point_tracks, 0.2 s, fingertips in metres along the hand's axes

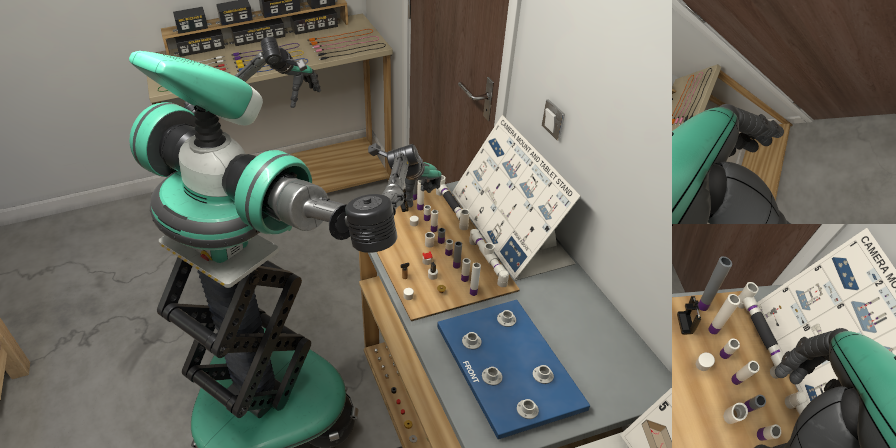R 229 -80 1694, 6 75 66, 62 -55 56, 63, tips 15 7 124, 24 83 126, 6 87 125, -10 40 66, -22 39 60. L -98 -410 1964, 7 75 66, -63 55 -55, 96, tips 15 12 123, 21 -106 124, 4 -106 125, -13 -107 122, -28 -104 102. Base. Camera 1298, -7 -75 -66
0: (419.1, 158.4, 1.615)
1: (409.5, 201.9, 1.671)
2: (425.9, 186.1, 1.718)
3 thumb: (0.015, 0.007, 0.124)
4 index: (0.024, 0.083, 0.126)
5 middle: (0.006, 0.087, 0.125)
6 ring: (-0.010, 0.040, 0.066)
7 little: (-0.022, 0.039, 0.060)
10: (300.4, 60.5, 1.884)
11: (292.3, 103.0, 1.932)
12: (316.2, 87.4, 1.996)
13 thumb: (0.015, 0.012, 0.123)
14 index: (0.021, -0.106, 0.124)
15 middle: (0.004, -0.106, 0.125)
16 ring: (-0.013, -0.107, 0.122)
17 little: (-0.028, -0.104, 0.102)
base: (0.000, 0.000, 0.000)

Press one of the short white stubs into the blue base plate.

0: (432.1, 174.3, 1.634)
1: (424.7, 214.7, 1.696)
2: (436.3, 202.6, 1.731)
3 thumb: (0.015, 0.019, 0.124)
4 index: (0.024, 0.072, 0.126)
5 middle: (0.007, 0.075, 0.125)
10: (300.5, 60.5, 1.885)
11: (292.3, 103.0, 1.932)
12: (316.2, 87.4, 1.996)
